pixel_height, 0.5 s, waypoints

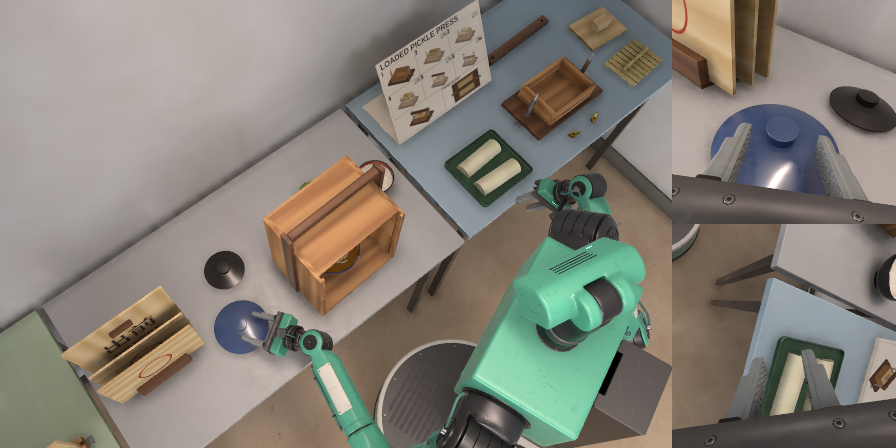R 556 1595 757, -52 84 17, -78 -54 32, 34. L -220 1704 424, -88 36 31, 33 0 94, 62. Base. Camera 1765, 1 92 40, 100 -1 0

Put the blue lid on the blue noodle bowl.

R524203171 L242324044 B500500500
